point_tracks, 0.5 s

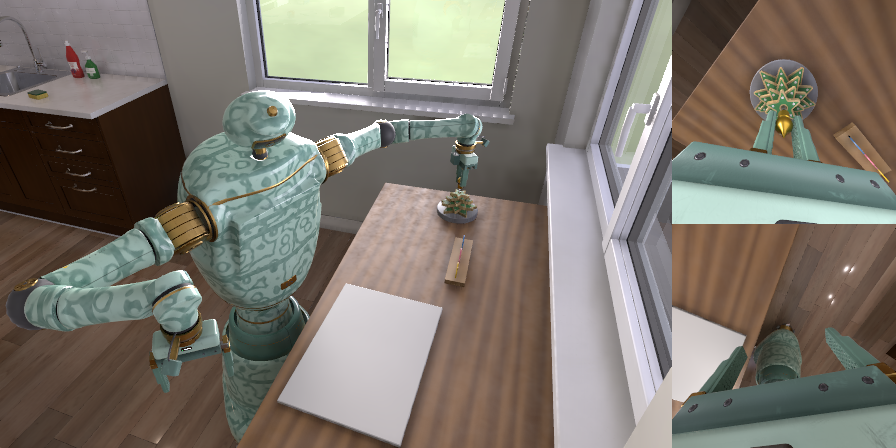R -266 294 868, 3 83 56, -96 18 -22, 110. L 454 -155 1632, 4 83 56, 22 54 -81, 22. Base. Camera 943, -4 -83 -56
0: (183.6, 332.5, 0.800)
1: (231.2, 367.1, 0.882)
2: (162.0, 384.2, 0.854)
10: (464.0, 149.8, 1.564)
11: (462.8, 182.9, 1.615)
12: (457.5, 177.5, 1.649)
base: (0.000, 0.000, 0.000)

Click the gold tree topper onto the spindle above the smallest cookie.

0: (183.7, 332.6, 0.800)
1: (231.2, 367.2, 0.882)
2: (162.1, 384.2, 0.854)
10: (463.6, 154.4, 1.574)
11: (461.1, 185.7, 1.633)
12: (458.5, 183.0, 1.650)
